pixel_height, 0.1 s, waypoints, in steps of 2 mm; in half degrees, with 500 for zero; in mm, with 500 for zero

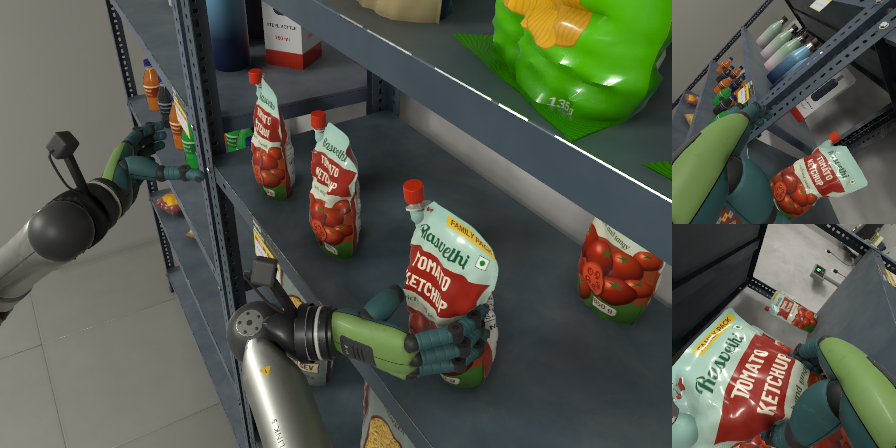R 121 464 503, 86 -19 48, 49 0 -87, 53, tips 13 8 124, 21 80 125, 4 73 127, -12 85 122, -27 90 109. L -222 444 799, 86 5 51, 51 -2 -86, 96, tips 15 36 106, 21 -130 107, 4 -130 108, -12 -131 104, -30 -124 85. Camera 1800, -1 59 81, 100 2 0

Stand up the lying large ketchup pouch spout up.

R455297667500500498483t503528497i500489499m500489497r499500500l499502499 L185148678501501499500t500500500i500501501m500500501r500500500l500498499
